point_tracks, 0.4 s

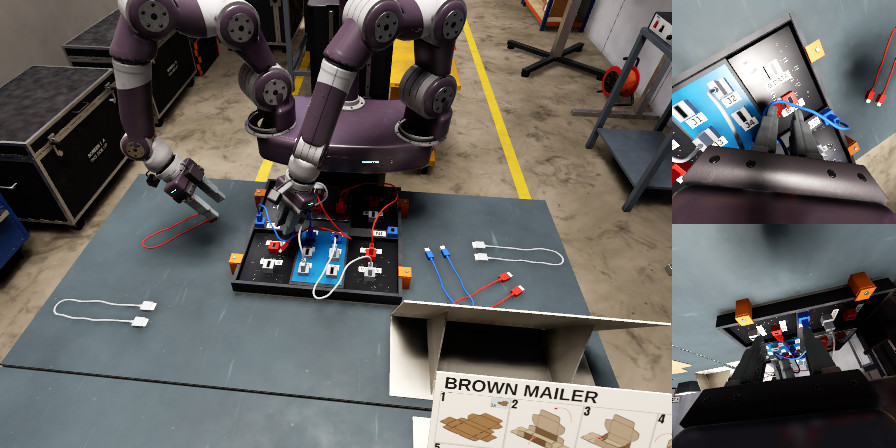R -300 -46 1042, 58 59 56, 9 -73 68, 52. L -125 2 1024, -32 72 62, -68 -63 38, 21. Base. Camera 837, 0 -72 -69
0: (175.7, 172.7, 0.976)
1: (209.8, 214.9, 1.018)
2: (218.0, 194.8, 1.067)
10: (296.8, 185.9, 0.950)
11: (278.6, 218.7, 1.032)
12: (289.2, 229.2, 1.016)
base: (0.000, 0.000, 0.000)

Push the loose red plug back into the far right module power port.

0: (175.5, 172.8, 0.975)
1: (209.6, 215.0, 1.018)
2: (217.9, 194.8, 1.067)
10: (280.9, 197.4, 0.925)
11: (263.8, 230.0, 1.007)
12: (274.4, 241.0, 0.992)
